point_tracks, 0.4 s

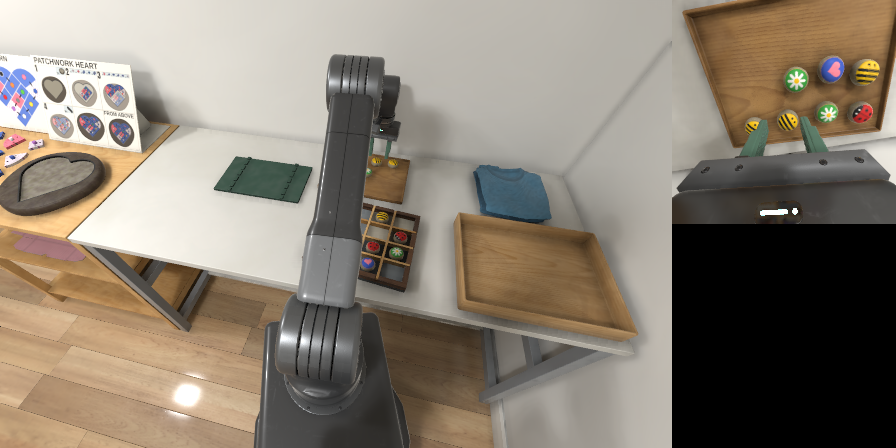R 150 -248 1018, 0 64 76, -95 -25 21, 46. Base. Camera 1513, 0 -64 -77
0: (382.0, 121.2, 0.926)
1: (387.0, 154.3, 1.011)
2: (368.7, 150.6, 1.025)
base: (0.000, 0.000, 0.000)

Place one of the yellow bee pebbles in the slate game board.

0: (381.4, 122.5, 0.939)
1: (386.4, 154.8, 1.025)
2: (368.2, 151.2, 1.038)
